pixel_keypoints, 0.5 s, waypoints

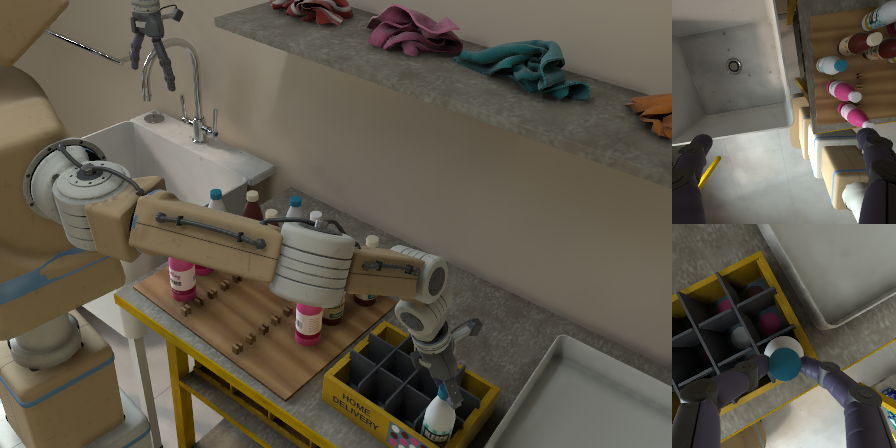R 190 289 1113, 25 71 66, 36 56 -74, 22, tips 0 -19 145, 0 20 146. L -418 -342 1459, -7 81 58, 71 45 -54, 126, tips 0 75 146, 0 -74 147. Base. Camera 1051, 7 -81 -58

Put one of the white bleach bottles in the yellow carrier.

R597689501599730506615766496t500490500i500509500 L312197500 B500500500
